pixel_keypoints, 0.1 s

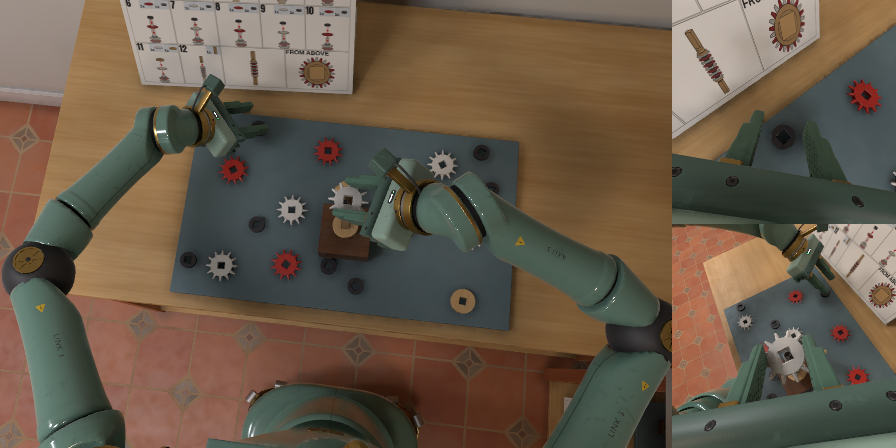R 18 -36 864, -64 -11 76, 37 -91 18, 39. L -155 -197 1141, 61 -23 76, 55 81 -20, 43. Base. Camera 1125, -2 -22 -98

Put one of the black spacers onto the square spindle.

R570473515503486514515439512 L368351500 B500500500
